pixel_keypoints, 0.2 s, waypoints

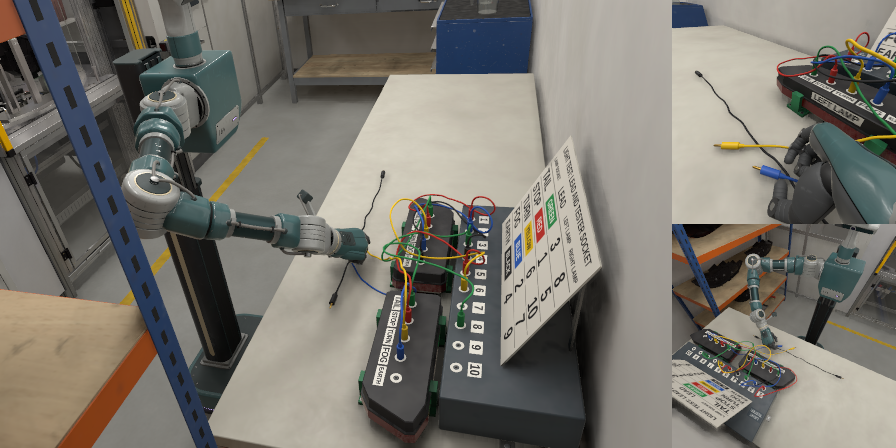R 25 68 1279, -8 42 90, 96 -22 18, 12, tips 17 28 107, 18 66 108, 6 43 74, -10 40 66, -21 39 60. Base. Camera 788, -10 -83 -55

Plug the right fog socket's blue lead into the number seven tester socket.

R514511504504542504513539503i500500500m500500499r500500500l501500499 B500500500
